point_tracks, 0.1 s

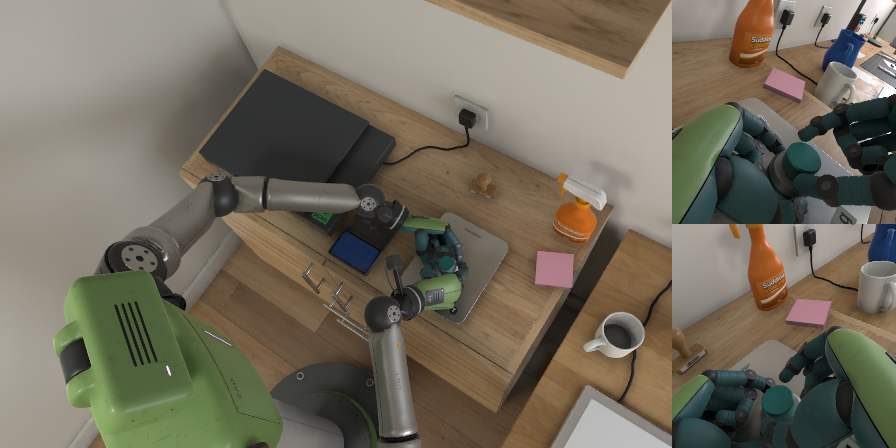R 236 87 1316, 24 -40 89, 97 4 -24, 24, tips 15 20 125, 15 74 125, 6 44 66, -10 42 58, -22 41 52. L 242 90 1350, 38 92 13, -93 38 5, 25, tips 14 -19 124, 14 -73 125, 6 -45 63, -10 -42 56, -22 -42 51. Camera 1350, -20 -37 -91
0: (440.8, 291.2, 1.209)
1: (435.1, 262.9, 1.321)
2: (455.9, 264.1, 1.310)
3: (0.015, 0.020, 0.125)
4: (0.015, 0.074, 0.125)
5: (0.006, 0.044, 0.066)
6: (-0.010, 0.042, 0.058)
7: (-0.022, 0.041, 0.052)
10: (425.5, 213.9, 1.335)
11: (435.7, 267.8, 1.351)
12: (454.8, 260.2, 1.349)
13: (0.014, -0.019, 0.124)
14: (0.014, -0.073, 0.125)
15: (0.006, -0.045, 0.063)
16: (-0.010, -0.042, 0.056)
17: (-0.022, -0.042, 0.051)

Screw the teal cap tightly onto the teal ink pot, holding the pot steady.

0: (450.4, 291.0, 1.205)
1: (435.6, 264.9, 1.318)
2: (456.2, 262.0, 1.311)
5: (0.006, 0.044, 0.072)
6: (-0.010, 0.040, 0.065)
7: (-0.021, 0.039, 0.056)
10: (425.6, 213.9, 1.335)
11: (439.0, 266.6, 1.351)
12: (451.6, 261.5, 1.349)
13: (0.016, -0.040, 0.119)
14: (0.017, -0.051, 0.119)
15: (0.006, -0.045, 0.062)
17: (-0.021, -0.042, 0.052)
